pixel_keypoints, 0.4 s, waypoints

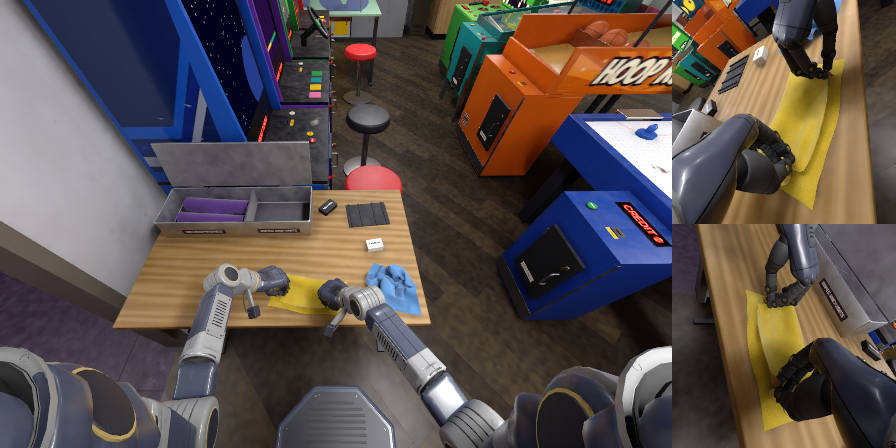R -19 258 812, 0 61 79, -71 -55 43, 0, tips 15 44 122, 21 57 125, 4 56 125, -13 52 121, -28 54 109. L -182 226 837, 0 61 79, -81 46 -36, 0, tips 15 -50 120, 22 -55 125, 4 -53 124, -12 -51 122, -28 -53 109. Base. Head 0 52. Camera 830, 0 -61 -79

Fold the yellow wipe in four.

R491602498t502517492i499487495m501494498l500500500 L437582497441609497446604497t502488494i499511495m500504498r500500500l500500500
